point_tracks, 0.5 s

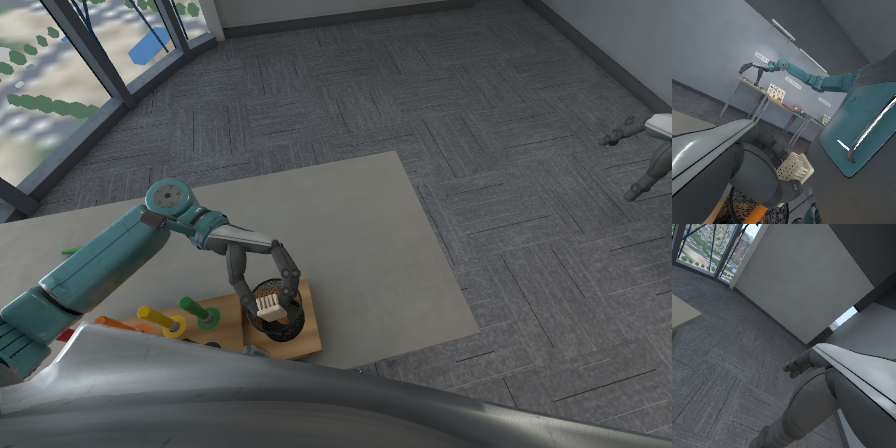R 493 -101 520, 0 38 92, 1 -92 38, 96, tips 15 -9 124, 21 103 125, 4 102 125. L -95 114 435, 32 91 -24, -94 30 -14, 23, tips 15 -27 124, 21 -65 125, 4 -65 125. Base. Head 10 60. Camera 616, 0 -51 -86
0: (696.6, 115.4, 0.410)
1: (632.1, 194.5, 0.498)
2: (608.2, 137.5, 0.543)
3: (0.015, -0.009, 0.124)
4: (0.021, 0.103, 0.125)
5: (0.004, 0.102, 0.125)
10: (248.4, 225.6, 0.464)
11: (254.8, 306.7, 0.432)
12: (283.9, 296.7, 0.438)
13: (0.015, -0.027, 0.124)
14: (0.021, -0.065, 0.125)
15: (0.004, -0.065, 0.125)
base: (0.000, 0.000, 0.000)
head: (0.178, 1.040)

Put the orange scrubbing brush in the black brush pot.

0: (696.7, 115.4, 0.409)
1: (632.2, 194.6, 0.498)
2: (608.3, 137.5, 0.542)
4: (0.021, 0.103, 0.126)
5: (0.004, 0.103, 0.125)
10: (250.4, 230.0, 0.475)
11: (256.1, 309.6, 0.444)
12: (286.0, 299.2, 0.450)
13: (0.015, -0.026, 0.124)
14: (0.021, -0.066, 0.125)
15: (0.004, -0.066, 0.125)
